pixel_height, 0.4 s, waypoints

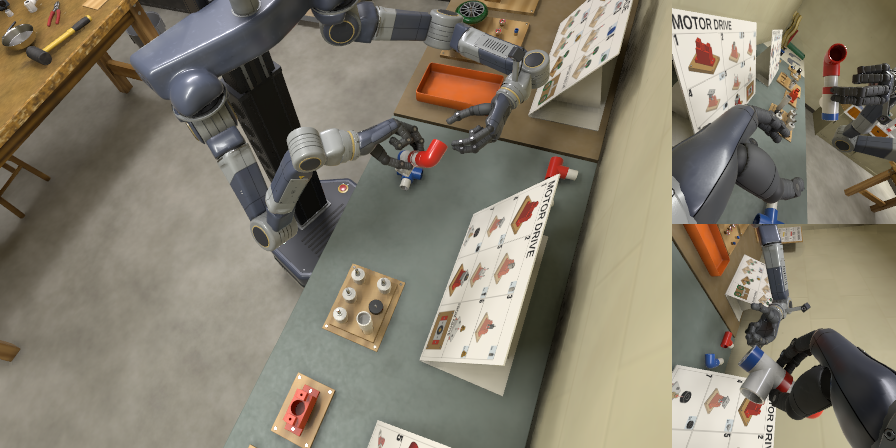R 37 762 572, 73 62 -28, 52 -25 82, 27, tips 15 27 124, 23 70 125, 7 68 125, -10 42 56, -22 41 51. L 148 840 689, -96 28 -5, -6 -4 100, 57, tips 15 -11 124, 24 -82 126, 7 -82 125, -10 -40 66, -21 -39 59. Base. Camera 1072, -14 87 48, 99 16 0

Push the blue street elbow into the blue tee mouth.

R433166306478513489485t503531488i498484495m498484494r500500500l500500500 L477139201483520444500t500500500i500500500r500500500l500500499
